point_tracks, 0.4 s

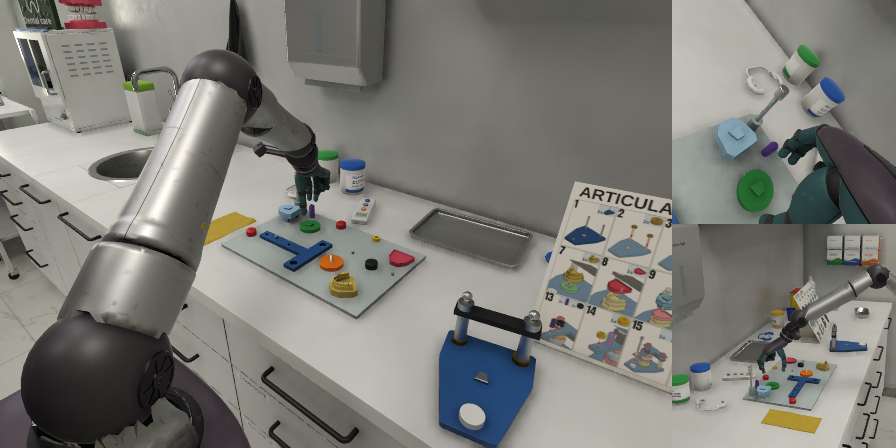R -73 -56 1067, 0 88 48, 22 -47 85, 66, tips 15 6 125, 24 87 125, 6 87 126, -10 40 66, -22 39 60. Base. Camera 549, -1 -88 -48
0: (305.7, 158.7, 1.009)
1: (302.9, 209.0, 1.031)
2: (311.8, 195.1, 1.104)
3: (0.015, 0.006, 0.125)
4: (0.024, 0.087, 0.125)
5: (0.006, 0.087, 0.126)
6: (-0.010, 0.040, 0.066)
7: (-0.022, 0.039, 0.060)
base: (0.000, 0.000, 0.000)

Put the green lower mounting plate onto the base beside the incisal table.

0: (306.6, 167.3, 1.025)
1: (303.9, 216.7, 1.046)
2: (312.6, 202.3, 1.120)
3: (0.015, 0.007, 0.125)
4: (0.024, 0.088, 0.126)
6: (-0.010, 0.040, 0.067)
7: (-0.021, 0.039, 0.060)
